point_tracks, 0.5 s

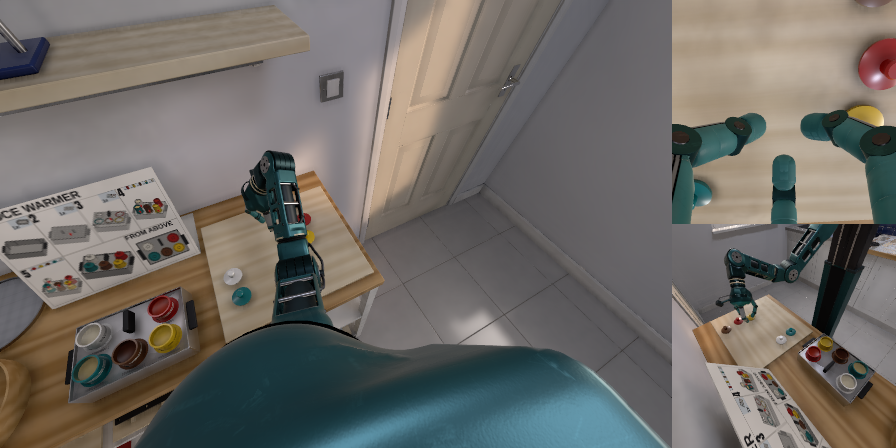R -207 -11 777, 0 58 82, 99 12 -8, 30, tips 0 -24 152, 20 12 152, -20 12 153. Base. Camera 1606, 0 -58 -82
0: (259.4, 193.6, 0.679)
1: (261.0, 218.5, 0.779)
2: (276.6, 220.5, 0.775)
3: (0.000, -0.024, 0.152)
4: (0.020, 0.012, 0.152)
5: (-0.020, 0.012, 0.153)
base: (0.000, 0.000, 0.000)

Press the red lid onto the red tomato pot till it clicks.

0: (293.6, 178.6, 0.728)
1: (291.4, 202.9, 0.831)
2: (305.7, 206.1, 0.823)
4: (0.020, 0.011, 0.153)
5: (-0.021, 0.012, 0.153)
base: (0.000, 0.000, 0.001)
